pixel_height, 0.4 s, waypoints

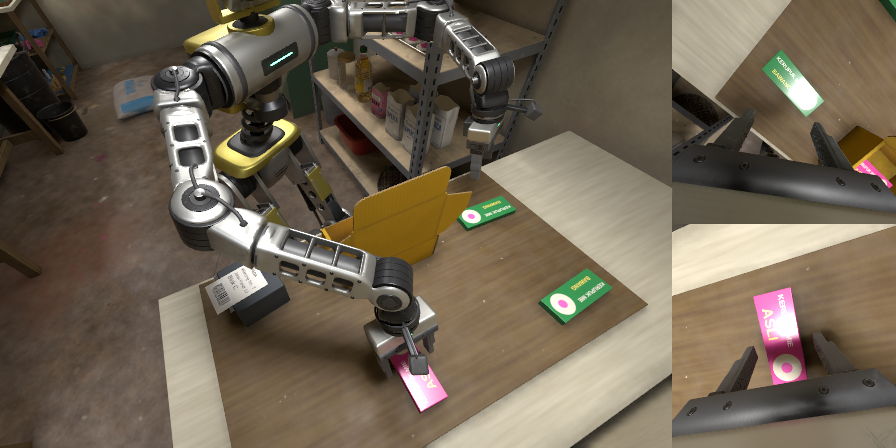R 90 601 178, 19 96 -20, -90 8 -43, 78. L 319 509 596, 14 99 -10, -57 0 -82, 78. Base. Camera 662, -5 77 64, 100 7 0

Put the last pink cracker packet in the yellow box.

R409355061 L481162154500500499500 B500500500
